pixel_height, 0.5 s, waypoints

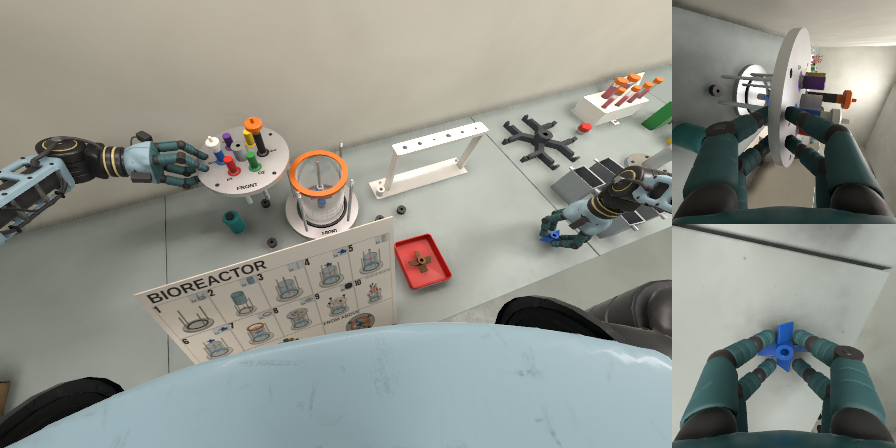R 608 605 296, 0 100 0, 50 0 -87, 17, tips 19 -17 131, 19 17 131, -19 17 131, -19 -17 131. L -303 418 381, 91 34 26, 32 -94 9, 6, tips 19 7 129, 19 -15 130, -19 -15 131, -19 7 130. Base. Camera 630, 0 88 48, 100 0 0

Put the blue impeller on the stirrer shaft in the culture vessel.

R551236016501501500495t500505500i500496500m500495500r500505500 L201164213500500501494t500479488i500540470m500542466r500468479 B500500500
